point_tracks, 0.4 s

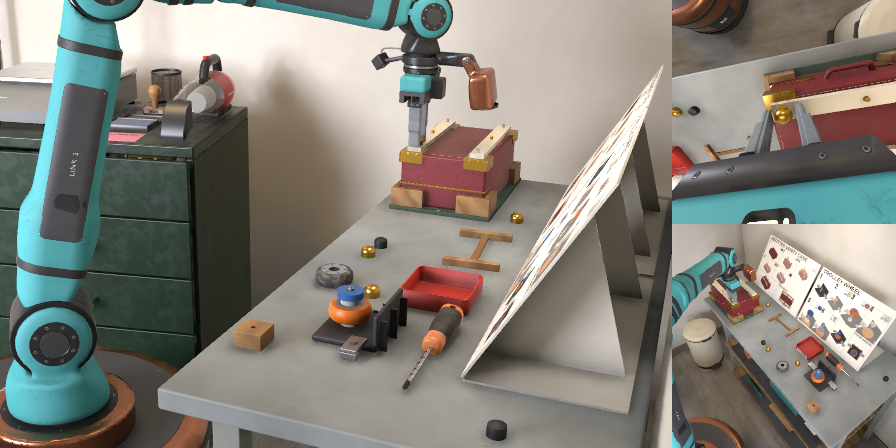R 151 -160 1664, -2 94 33, 33 -30 89, 32. Camera 1329, 1 -94 -33
0: (419.7, 71.6, 1.625)
1: (412.7, 139.5, 1.641)
2: (419.9, 133.4, 1.687)

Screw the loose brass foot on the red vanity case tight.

0: (418.6, 71.7, 1.624)
1: (425.7, 139.2, 1.645)
2: (406.3, 133.8, 1.683)
